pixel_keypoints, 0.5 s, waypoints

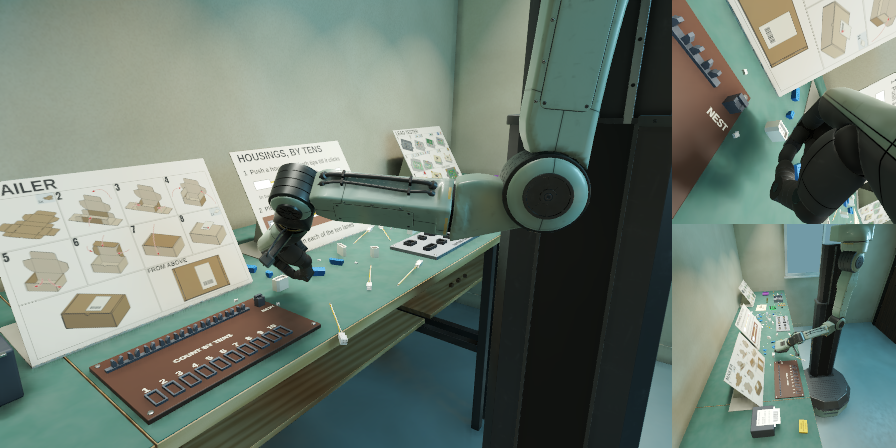R -73 105 875, 38 71 59, -71 -18 68, 0, tips 22 47 128, 25 62 131, 8 53 82, -14 50 73. Base. Camera 1157, -2 -96 -26

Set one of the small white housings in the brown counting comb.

R433553496472593514465590513t500502499i500499499m500500500r500500501 B500500500
